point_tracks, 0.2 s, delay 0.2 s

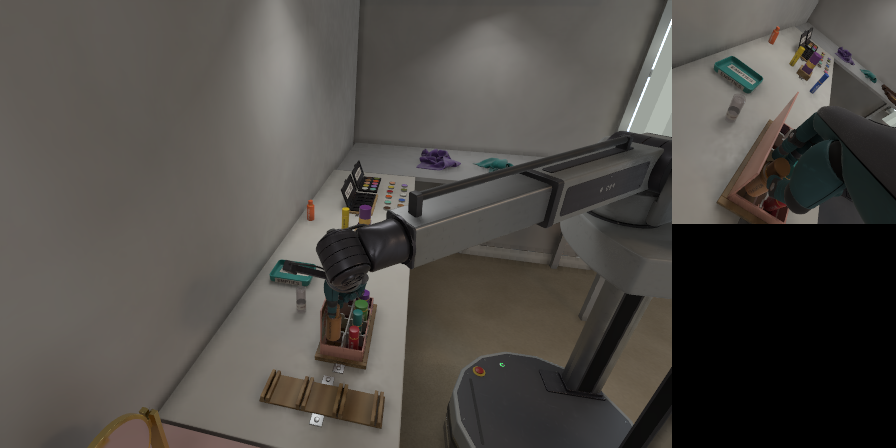R -3 172 725, -12 87 48, 22 -45 87, 17, tips 15 31 122, 24 63 123, 6 63 123, -8 30 74, -17 32 66. Base. Camera 1391, 2 -89 -46
0: (340.6, 258.4, 0.668)
1: (331.4, 311.9, 0.709)
2: (335.3, 300.3, 0.741)
3: (0.015, 0.031, 0.122)
4: (0.024, 0.063, 0.123)
5: (0.006, 0.063, 0.123)
6: (-0.008, 0.030, 0.074)
7: (-0.017, 0.032, 0.066)
base: (0.000, 0.000, 0.000)

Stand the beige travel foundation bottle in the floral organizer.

0: (339.7, 273.3, 0.685)
1: (331.2, 324.3, 0.727)
2: (334.7, 313.5, 0.756)
3: (0.015, 0.033, 0.122)
4: (0.023, 0.061, 0.123)
5: (0.007, 0.062, 0.123)
6: (-0.008, 0.030, 0.073)
7: (-0.017, 0.032, 0.067)
